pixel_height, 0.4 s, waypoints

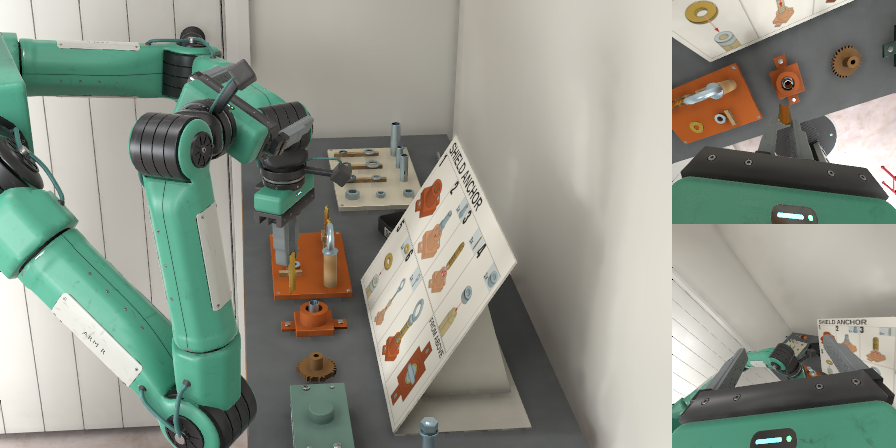R -87 497 1319, 45 7 89, 80 42 -43, 110. L -75 830 1529, 2 100 -1, -43 0 -90, 18. Camera 951, 0 45 89, 100 0 0

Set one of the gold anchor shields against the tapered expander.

R265098455500500500500 L293257116500500500496
